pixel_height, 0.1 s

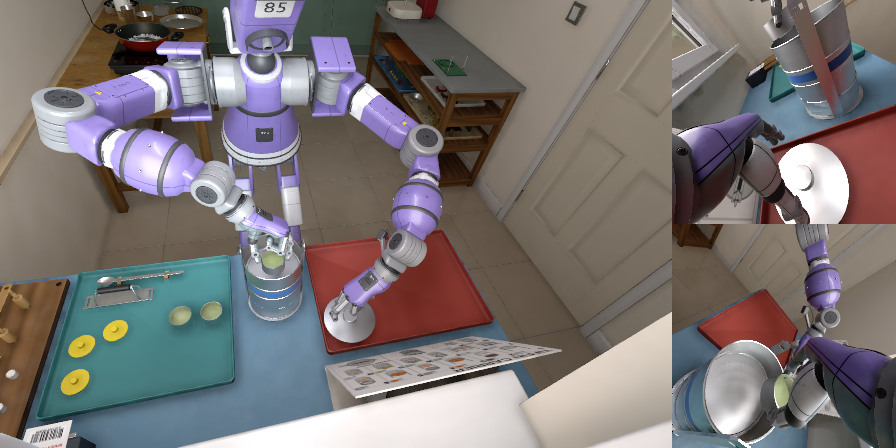R -81 651 489, 6 95 -30, 98 0 20, 32, tips 15 15 124, 15 78 125, 6 45 63, -10 42 56. L 126 795 458, 0 100 0, 86 0 51, 96, tips 15 12 123, 24 -105 124, 7 -106 126, -10 -40 67. Base. Camera 879, 7 73 68, 99 -10 0

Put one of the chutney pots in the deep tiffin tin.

R272256225498501500484t500509499i501490499m500500501r500500500 L353304084500500500500t500500500i500500500m500500500r500500500 B500500500
